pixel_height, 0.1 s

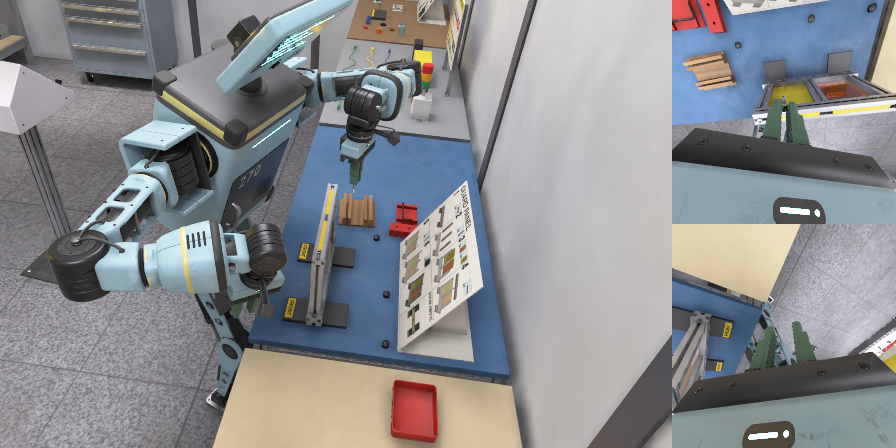R -143 813 713, -26 95 14, -82 -14 -55, 24. L 96 724 1094, 0 100 0, -45 0 -90, 8. Base. Camera 1043, 4 63 78, 100 -6 0

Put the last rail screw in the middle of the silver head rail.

R242308229 L339186316499477500492 B500500500
